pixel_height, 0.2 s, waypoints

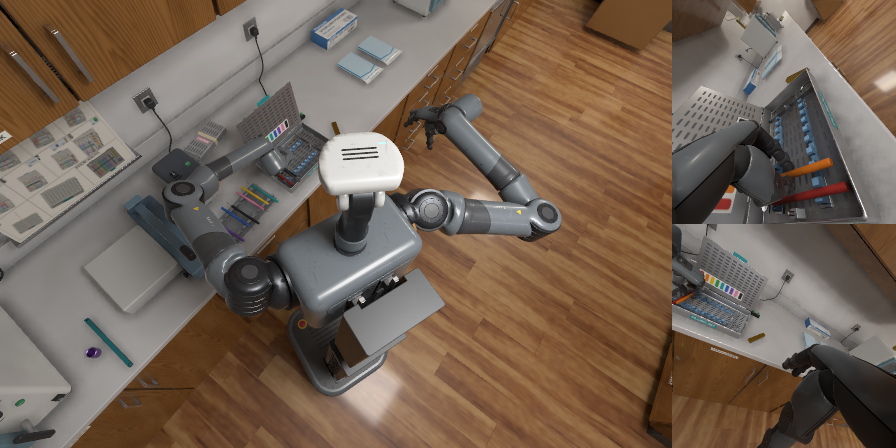R 324 873 778, 0 100 0, -52 0 85, 96, tips 17 -13 122, 29 106 123, 6 107 125, -18 107 121. L -159 1075 767, -21 97 11, -29 4 -96, 0, tips 16 -35 123, 24 -55 125, 6 -45 64, -14 -42 57. Base. Camera 1121, 4 90 44, 100 -4 0

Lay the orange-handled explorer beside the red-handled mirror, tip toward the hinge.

R418133247 L282167045501500500500t501494498i499508497m500500501r500500500 B500500501
